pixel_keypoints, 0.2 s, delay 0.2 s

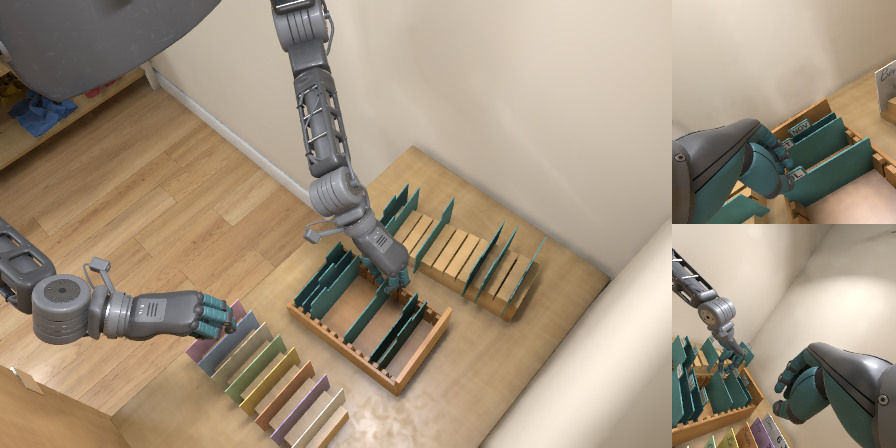R -178 155 811, 56 42 71, 83 -29 -47, 10, tips 15 34 124, 24 59 125, 6 59 126, -10 40 66. L 96 113 1024, 12 58 81, -79 -44 43, 8, tips 15 -35 124, 24 -59 126, 6 -59 125, -10 -40 62. Base. Camera 1063, -7 -51 -86

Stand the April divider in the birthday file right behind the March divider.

R324611500379651499391645501t500501500i500500500m500500500r500500500 L545521469541568473556580470t500500500i500500500m500500500r500500504 B500500500
